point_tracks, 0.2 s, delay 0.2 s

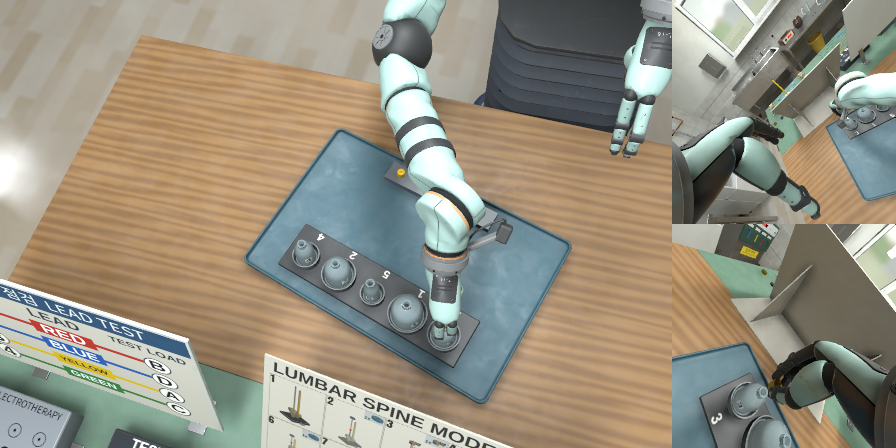R 165 142 1011, 11 41 90, -18 90 -39, 6, tips 13 30 104, 20 49 105, 5 48 105. L 334 -130 780, 11 42 90, 26 -89 38, 81, tips 13 10 103, 18 -89 104, 3 -90 105. Camera 1103, -11 -41 -90
0: (448.6, 292.3, 0.903)
1: (446.2, 309.7, 1.016)
2: (444.2, 326.2, 1.006)
3: (0.013, 0.030, 0.104)
4: (0.020, 0.049, 0.105)
5: (0.005, 0.048, 0.105)
10: (657.5, 42.5, 0.672)
11: (628.6, 75.8, 0.799)
12: (619.6, 147.6, 0.761)
13: (0.013, 0.010, 0.103)
14: (0.018, -0.089, 0.104)
15: (0.003, -0.090, 0.105)

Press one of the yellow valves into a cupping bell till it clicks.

0: (447.3, 292.6, 0.907)
1: (444.7, 311.8, 1.020)
2: (443.2, 324.6, 1.012)
3: (0.014, 0.044, 0.100)
4: (0.019, 0.043, 0.103)
5: (0.005, 0.041, 0.102)
10: (657.6, 43.1, 0.672)
11: (628.7, 76.2, 0.799)
12: (619.7, 148.1, 0.761)
